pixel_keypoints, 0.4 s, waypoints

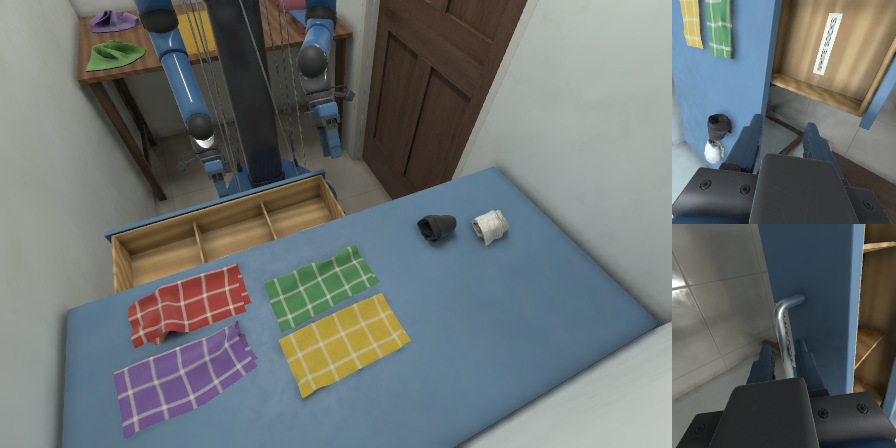R -341 -73 1017, 24 93 26, 33 17 -93, 28. L -11 -191 881, 21 92 34, -35 -25 90, 51. Base. Camera 1444, 2 -61 -79

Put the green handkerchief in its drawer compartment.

R374393493387449494387452493 L485323500 B500500500
